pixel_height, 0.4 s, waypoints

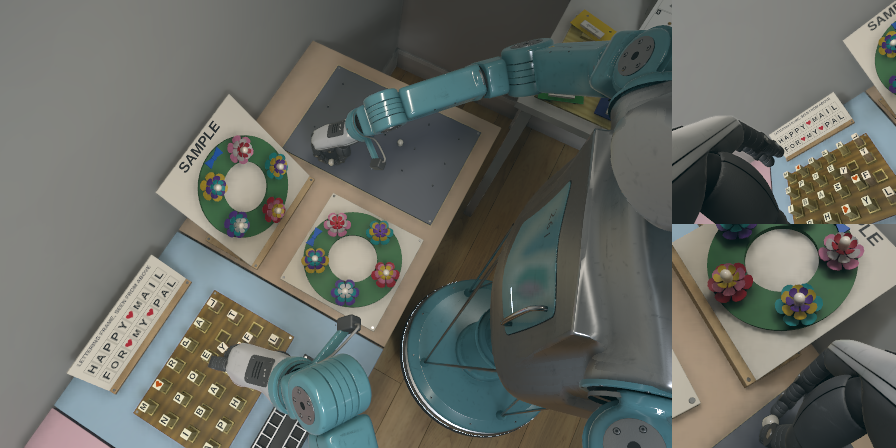R -32 1054 535, 0 100 0, -99 0 16, 2, tips 16 34 124, 16 58 126, 6 44 71. L -116 789 68, 0 100 0, 97 0 -25, 96, tips 15 12 123, 21 -106 124, 4 -106 125. Base. Camera 1092, -2 94 34, 100 2 0

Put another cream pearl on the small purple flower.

R366204064500486500498t500503499i500497499m500500500 L265368303
